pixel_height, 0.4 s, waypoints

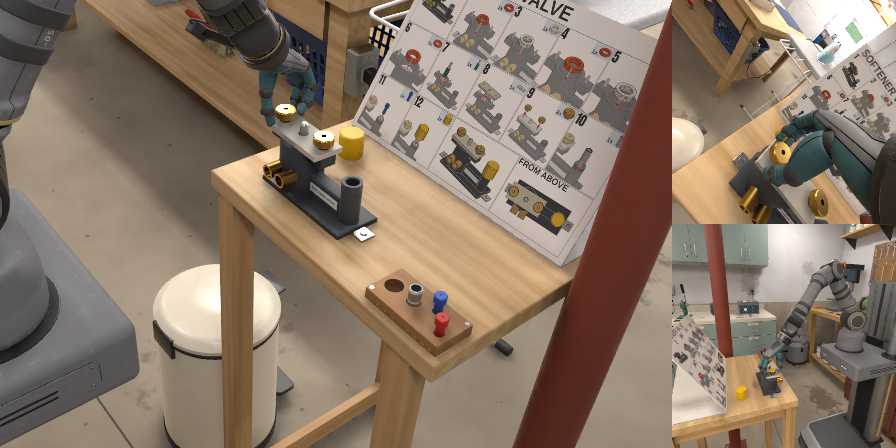R -31 544 939, 0 100 -2, 67 1 74, 38, tips 13 14 104, 20 65 105, 5 65 105. Base. Camera 644, 5 62 79, 100 -7 0

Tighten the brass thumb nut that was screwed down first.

R286103114501483499499t500500500i500500500m500500500 B500500500
